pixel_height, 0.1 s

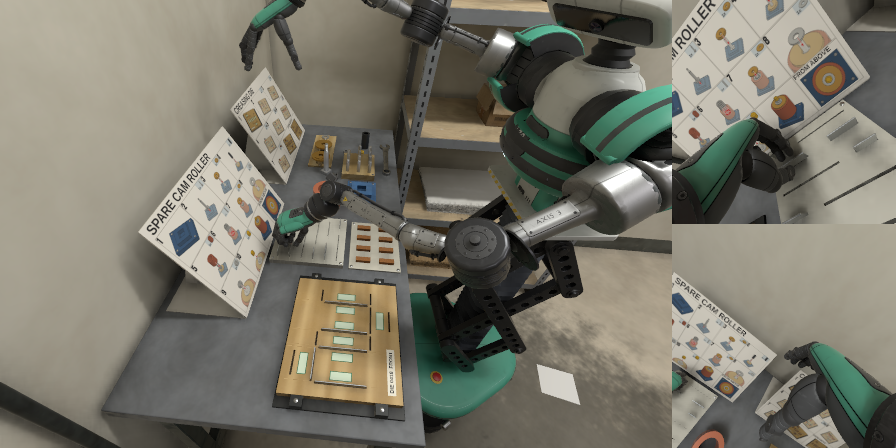R -141 224 785, 3 100 -1, -100 3 1, 96, tips 15 -12 123, 21 106 124, 4 106 125, -13 107 122, -28 104 102. L -105 619 591, -9 100 -2, 99 9 -10, 12, tips 15 -33 124, 24 -60 125, 6 -60 125, -10 -40 66, -22 -39 60. Base. Camera 657, 2 68 73, 100 -3 0

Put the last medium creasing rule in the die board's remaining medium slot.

R272064432 L290241036500500500496t500497500i499503500m500503500l500500500 B500500500
